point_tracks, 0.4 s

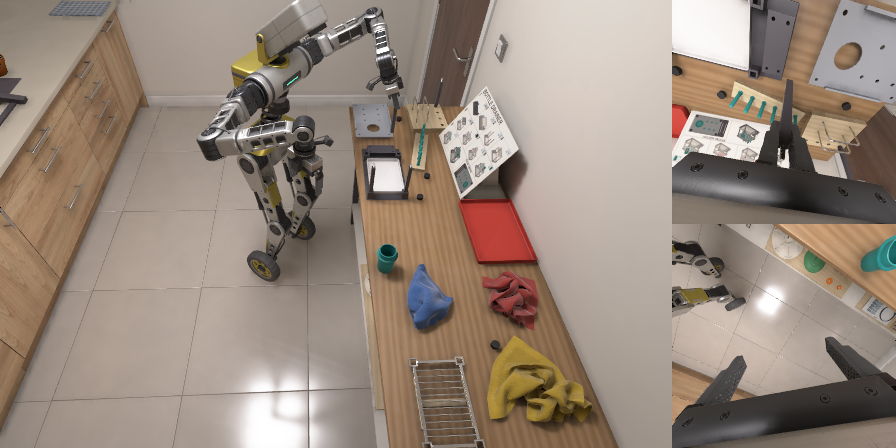R -98 -135 1376, -3 65 76, 71 54 -44, 110. L 253 -496 1774, 32 61 73, -4 -76 65, 13. Base. Camera 1238, 3 -65 -76
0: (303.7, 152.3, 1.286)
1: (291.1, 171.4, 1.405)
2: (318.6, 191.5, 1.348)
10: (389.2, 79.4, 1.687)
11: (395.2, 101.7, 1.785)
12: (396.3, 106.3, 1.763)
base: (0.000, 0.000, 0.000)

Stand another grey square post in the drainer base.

0: (303.7, 152.2, 1.285)
1: (291.1, 171.3, 1.404)
2: (318.6, 191.5, 1.347)
10: (372.5, 93.4, 1.659)
11: (379.7, 116.4, 1.753)
12: (380.1, 119.3, 1.740)
